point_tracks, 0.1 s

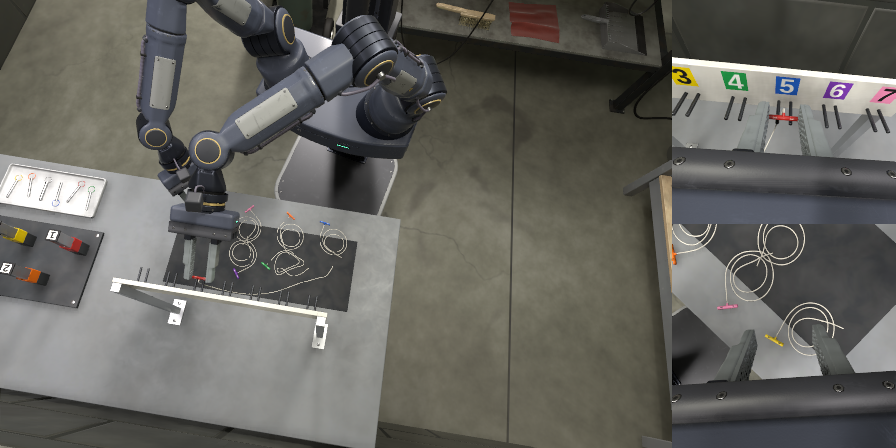R -331 -60 1046, 26 64 73, -78 58 -23, 56. L -249 90 754, -15 97 16, -99 -16 0, 29. Base. Camera 1069, 4 -32 -95
0: (179.0, 164.3, 0.959)
1: (216.8, 190.9, 1.055)
2: (191.4, 207.9, 1.038)
10: (205.4, 208.1, 0.734)
11: (185.4, 270.5, 0.754)
12: (211.8, 274.7, 0.754)
base: (0.000, 0.000, 0.000)

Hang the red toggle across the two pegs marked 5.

10: (204.6, 212.3, 0.734)
11: (192.3, 275.9, 0.753)
12: (203.1, 277.6, 0.753)
base: (0.000, 0.000, -0.001)
